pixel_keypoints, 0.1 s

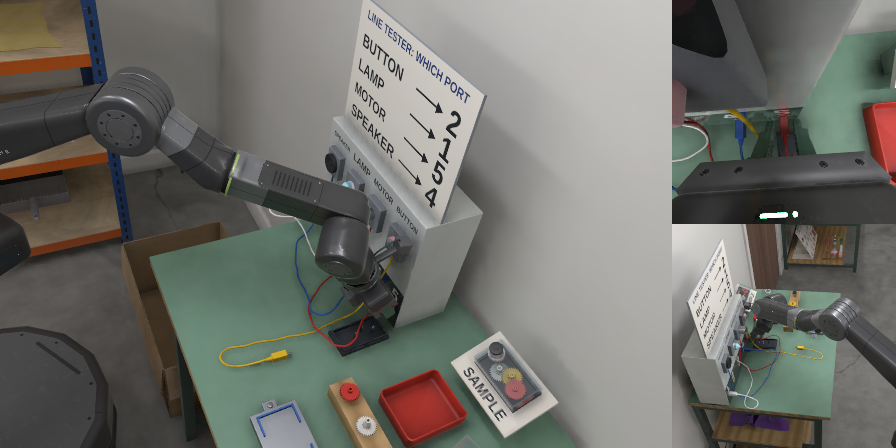R 89 151 1069, 36 50 79, 45 65 -61, 26. Base. Camera 1635, 13 -73 -67

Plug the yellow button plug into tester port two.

R526577498540604498552631498 B500500500
